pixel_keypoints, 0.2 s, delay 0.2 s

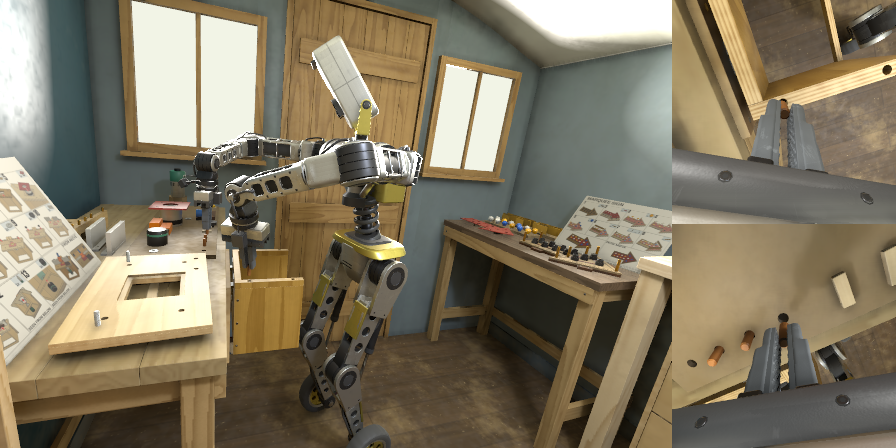R -432 4 1086, -10 97 24, -6 -25 97, 8. L -232 105 867, -5 87 49, 97 15 -17, 8. Base. Camera 1251, 10 -96 -25

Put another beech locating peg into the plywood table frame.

R391449499388503503390501495 L409499500417557501409556499
